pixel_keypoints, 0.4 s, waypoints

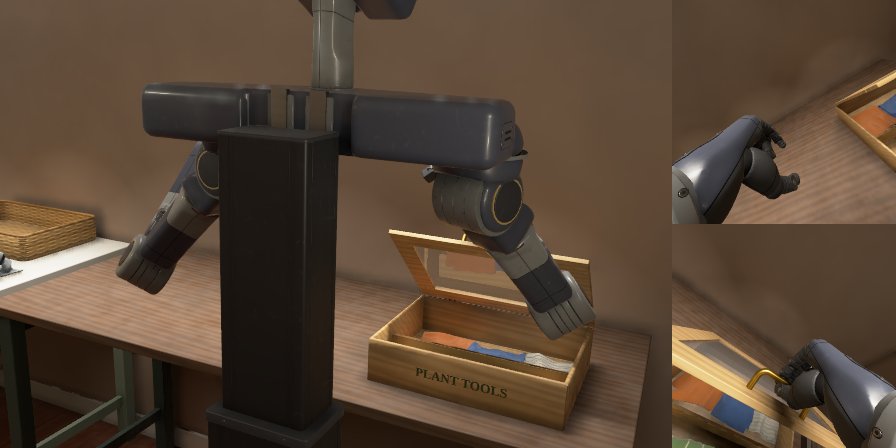R 315 29 1476, 8 90 43, 47 -41 78, 0, tips 15 40 124, 19 51 125, 4 50 124, -12 53 122, -28 53 109. L -122 -34 1557, 21 93 32, -46 38 -80, 27, tips 15 -18 124, 15 -77 125, 7 -44 75, -10 -40 66, -21 -39 60. Base. Camera 1538, 2 -97 -25

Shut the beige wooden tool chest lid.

R639475482637556482640550483t504523490i500487494m499497498r500497499l502497499 L432399500438482498450469501t500500500i500500500m500500500r500500500l500500500 B500500500
